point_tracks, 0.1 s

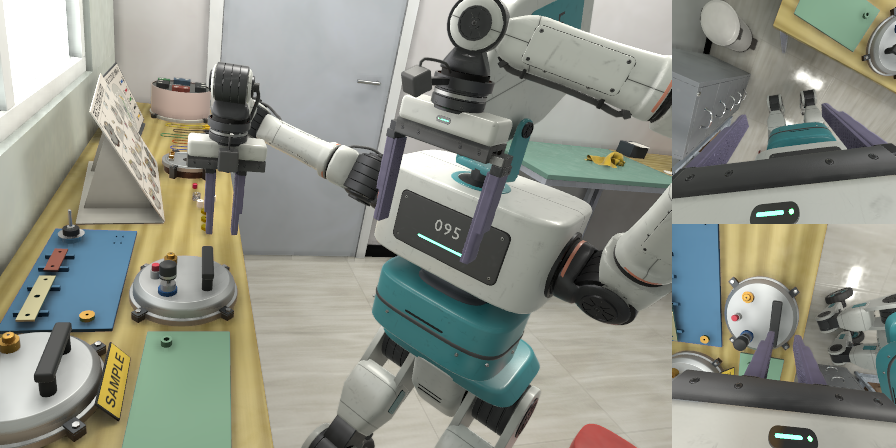R -210 4 885, -16 89 42, 96 4 29, 33. L 117 8 642, -16 89 42, -73 -39 56, 128. Base. Camera 1360, 16 -89 -42
0: (225.4, 163.7, 0.835)
1: (206.1, 224.8, 0.877)
2: (235.6, 225.9, 0.892)
10: (445.8, 142.7, 0.592)
11: (379.2, 208.4, 0.683)
12: (471.8, 253.0, 0.601)
base: (0.000, 0.000, 0.000)

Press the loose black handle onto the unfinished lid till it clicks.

0: (233.1, 157.9, 0.831)
1: (213.5, 219.5, 0.874)
2: (243.0, 220.7, 0.889)
10: (445.8, 142.8, 0.592)
11: (379.2, 208.4, 0.683)
12: (471.8, 253.0, 0.601)
